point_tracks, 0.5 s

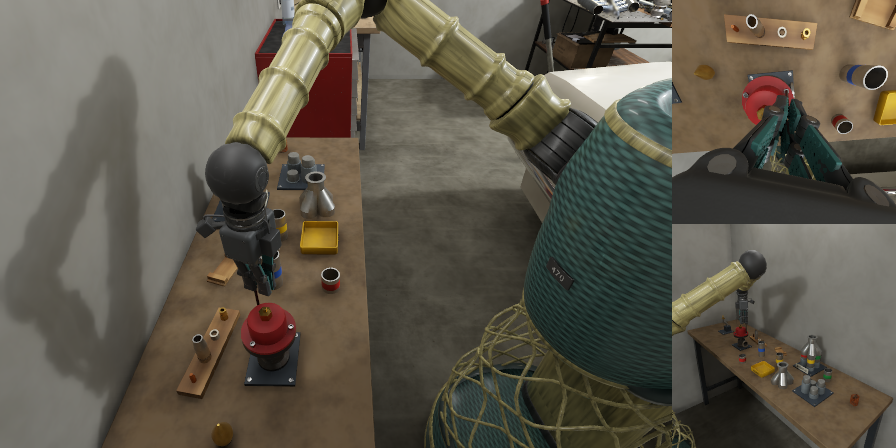R -138 104 704, 1 76 65, 39 -60 70, 4. Camera 735, 0 -76 -64
0: (248.3, 230.9, 0.626)
1: (254.9, 285.3, 0.695)
2: (261.9, 276.0, 0.712)

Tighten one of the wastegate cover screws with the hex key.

0: (240.4, 235.0, 0.620)
1: (245.6, 284.7, 0.698)
2: (256.9, 284.2, 0.699)
